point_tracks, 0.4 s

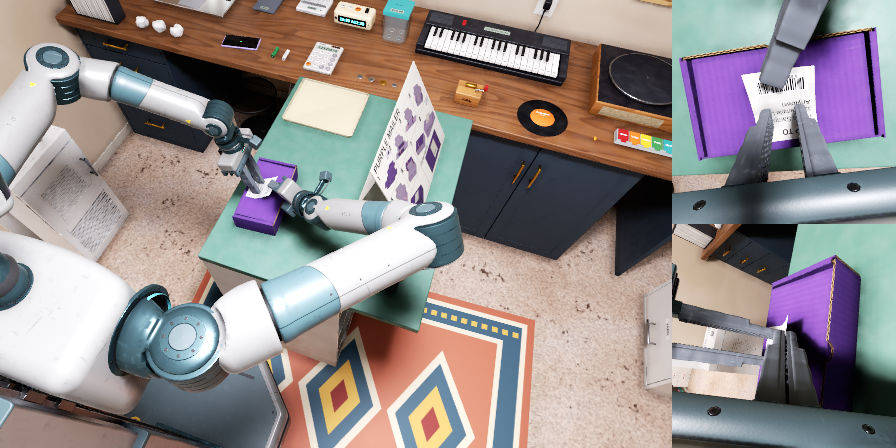R -177 -109 1231, -56 -32 77, 56 53 63, 0. L -226 -113 1250, 23 54 81, -25 84 -49, 25. Base. Camera 1101, 1 -50 -86
0: (293.2, 196.1, 1.139)
1: (270.4, 182.4, 1.225)
2: (275.1, 186.6, 1.237)
10: (239.4, 156.2, 1.153)
11: (253.6, 190.2, 1.239)
12: (259.0, 177.7, 1.261)
base: (0.000, 0.000, 0.000)

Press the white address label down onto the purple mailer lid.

0: (292.3, 194.6, 1.135)
1: (267.7, 179.4, 1.215)
2: (275.8, 186.8, 1.238)
10: (239.7, 157.8, 1.158)
11: (253.8, 191.6, 1.244)
12: (259.2, 179.1, 1.267)
base: (0.000, 0.000, -0.001)
